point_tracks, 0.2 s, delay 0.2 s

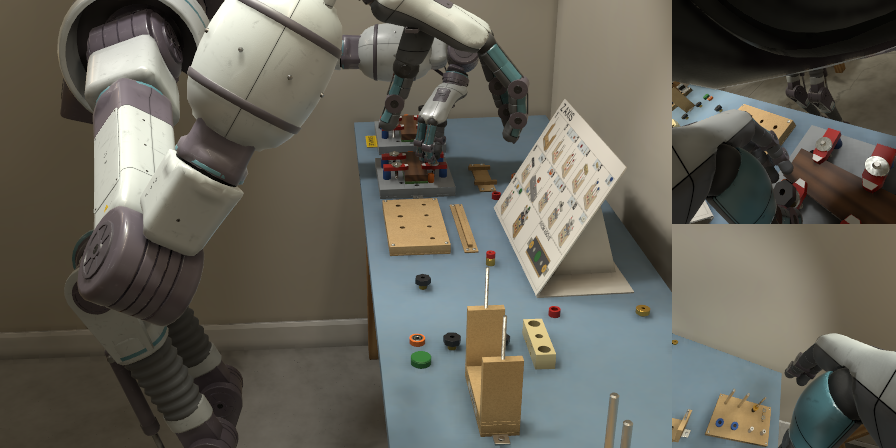R 132 -121 1063, 5 90 43, 97 6 -24, 119, tips 21 -14 152, 30 130 154, 6 130 155. L 239 -179 2266, 1 89 46, 49 -41 77, 41, tips 21 -27 153, 34 -89 154, 9 -89 154. Base. Camera 1696, -3 -91 -42
0: (449.3, 14.9, 1.012)
1: (389.6, 116.1, 1.080)
2: (509.3, 120.7, 1.047)
3: (0.021, -0.014, 0.152)
4: (0.030, 0.130, 0.154)
5: (0.006, 0.130, 0.155)
10: (433.7, 104.7, 2.210)
11: (437.0, 146.3, 2.289)
12: (426.8, 155.0, 2.242)
13: (0.021, -0.027, 0.153)
14: (0.034, -0.089, 0.154)
15: (0.009, -0.089, 0.154)
base: (0.000, 0.000, 0.000)

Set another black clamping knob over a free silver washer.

0: (449.3, 14.8, 1.012)
1: (389.5, 116.0, 1.080)
2: (509.2, 120.5, 1.047)
10: (433.7, 96.1, 2.179)
11: (436.1, 138.7, 2.258)
12: (427.6, 147.2, 2.211)
13: (0.022, -0.028, 0.153)
14: (0.034, -0.088, 0.154)
15: (0.009, -0.088, 0.154)
